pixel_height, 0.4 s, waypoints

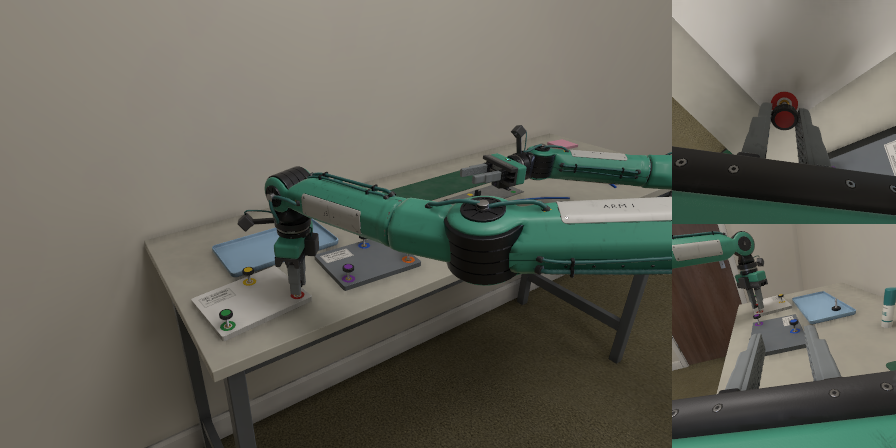R 321 444 1102, -93 0 -37, -37 -1 93, 40. L -92 550 807, 1 100 0, 21 -1 98, 24. Camera 590, -1 46 89, 100 3 0

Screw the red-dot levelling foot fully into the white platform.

L297283040500505500494
